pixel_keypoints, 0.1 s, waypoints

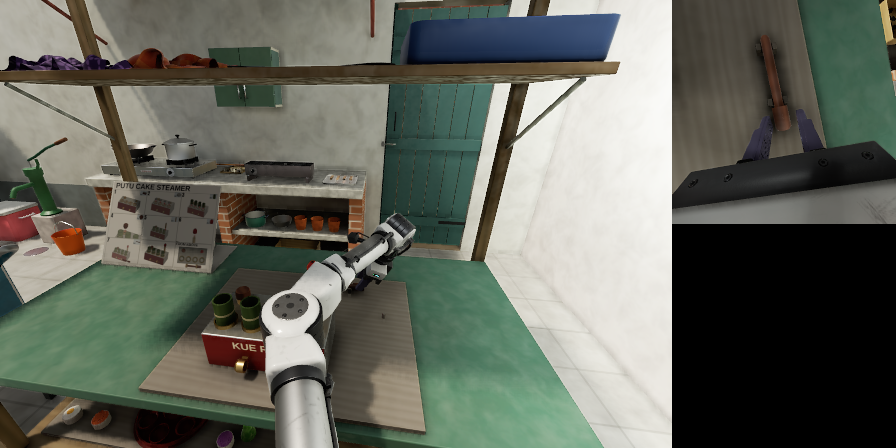R 73 168 819, -35 68 64, 14 -64 76, 34. Base. Head 20 24. Camera 540, 0 -91 -41

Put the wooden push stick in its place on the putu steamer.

R542553508523600507524579507 B500500500 E499501
